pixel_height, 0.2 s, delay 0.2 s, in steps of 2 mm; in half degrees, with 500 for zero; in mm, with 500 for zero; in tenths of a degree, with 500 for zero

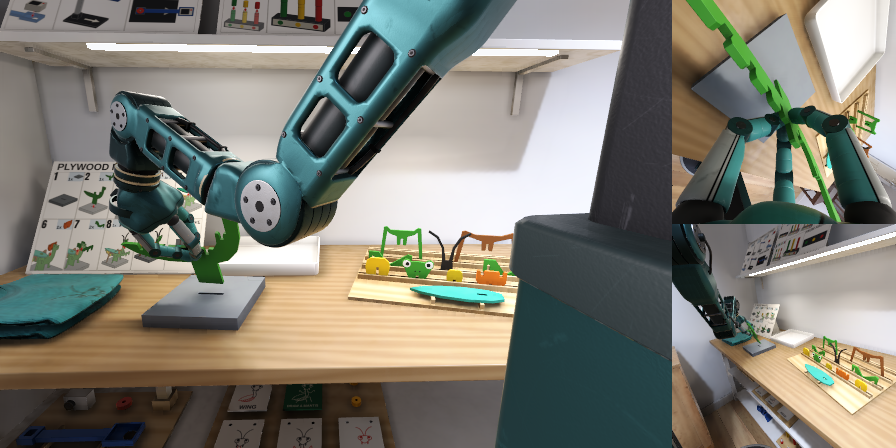R -263 192 563, 28 84 46, 84 -45 31, 1, tips 0 -5 151, 12 7 152, -6 4 152. Base. Camera 1073, 0 24 97, 100 0 0

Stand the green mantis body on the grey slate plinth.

R189256437500500500506t500516490i479487485m520489485 B500500500
